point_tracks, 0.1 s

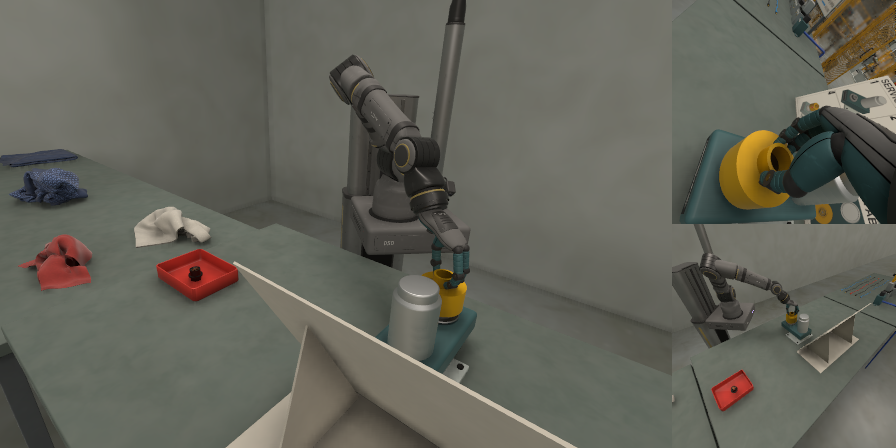R 188 90 612, -3 92 39, 38 37 -85, 28, tips 13 18 104, 19 58 105, 3 58 105. Base. Camera 1308, 3 -92 -38
0: (455.3, 210.3, 0.565)
1: (435.4, 268.7, 0.632)
2: (453.2, 282.3, 0.592)
3: (0.013, 0.018, 0.104)
4: (0.019, 0.058, 0.105)
5: (0.003, 0.058, 0.105)
base: (0.000, 0.000, 0.000)

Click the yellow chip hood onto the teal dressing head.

0: (455.4, 211.2, 0.566)
1: (438.0, 271.5, 0.626)
2: (450.2, 280.8, 0.599)
3: (0.016, 0.044, 0.095)
4: (0.017, 0.040, 0.099)
5: (0.003, 0.048, 0.102)
